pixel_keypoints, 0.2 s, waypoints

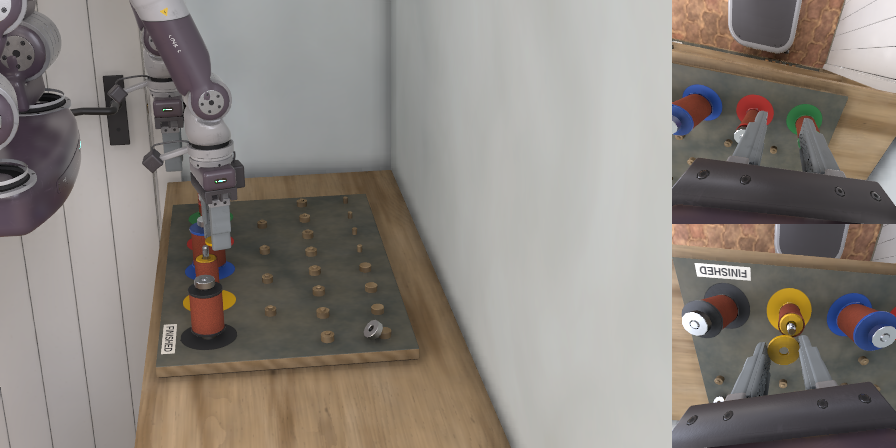R -183 18 1653, 3 92 39, -35 -36 86, 37. L -288 -115 1906, 3 92 40, -10 -39 91, 41. Base. Camera 798, -2 -92 -39

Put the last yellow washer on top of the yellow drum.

R364406503373524505365506502 B500500500
